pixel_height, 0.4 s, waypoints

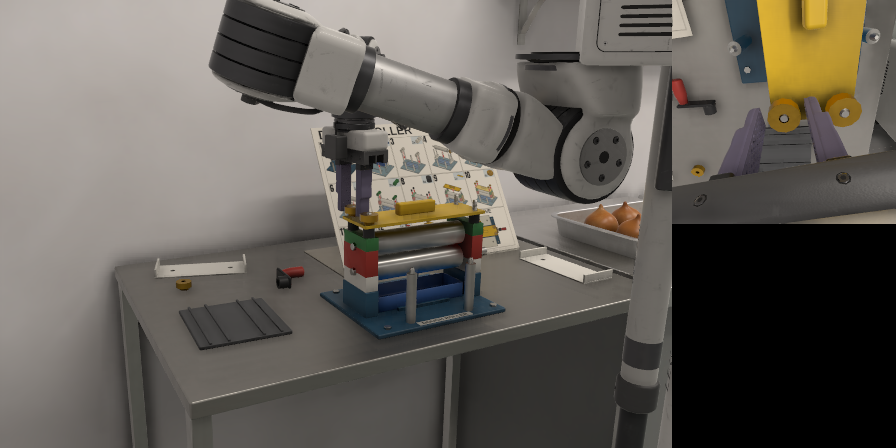R 27 226 990, 0 100 -1, 58 0 -82, 37. Base. Camera 400, 0 25 97, 100 0 0

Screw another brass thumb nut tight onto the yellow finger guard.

R352205174500528500463 B500500500
